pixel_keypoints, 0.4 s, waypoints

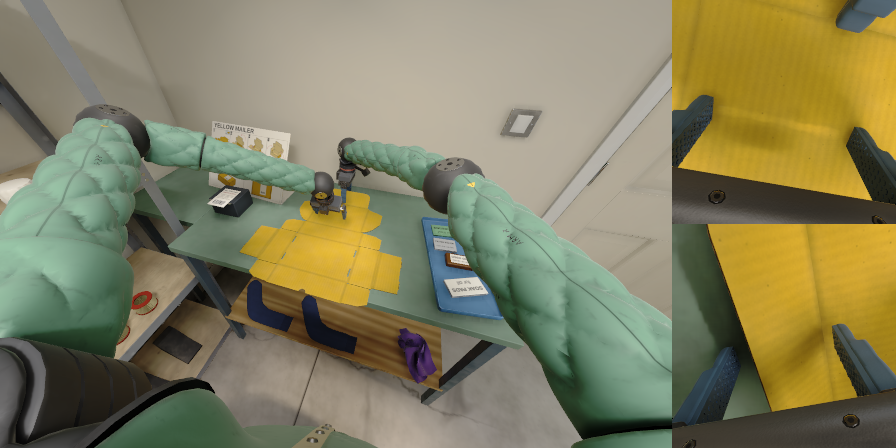R 46 -129 1006, -2 79 61, -30 58 -76, 76. L -23 -43 927, 13 41 91, 95 20 -23, 110. Base. Head 17 41. Camera 1443, 0 -75 -67

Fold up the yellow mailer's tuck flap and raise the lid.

R511420501512450497506464507 L489465512510490510478481512 B500500500
